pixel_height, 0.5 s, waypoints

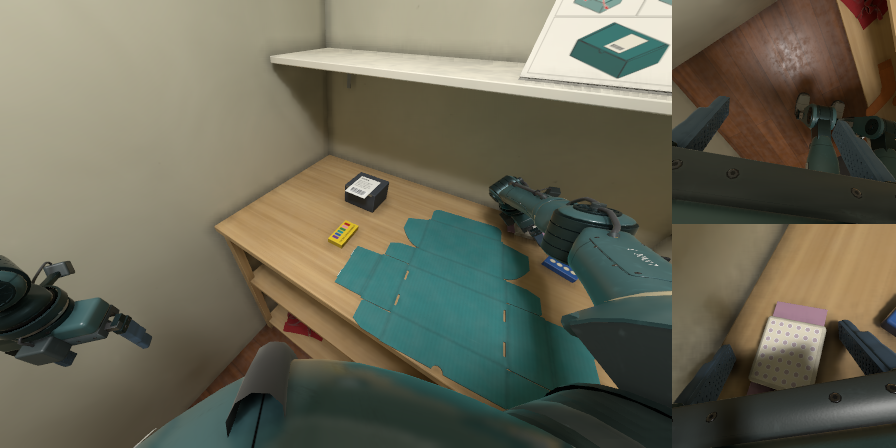R 613 492 507, 72 69 -2, -3 0 -100, 110. L -406 432 139, 0 100 0, 97 0 24, 110. Base. Head -14 43. Camera 508, 0 68 73, 100 0 0

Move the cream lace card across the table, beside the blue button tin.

R528228018499500501491 L105347077500500500500 B500500500
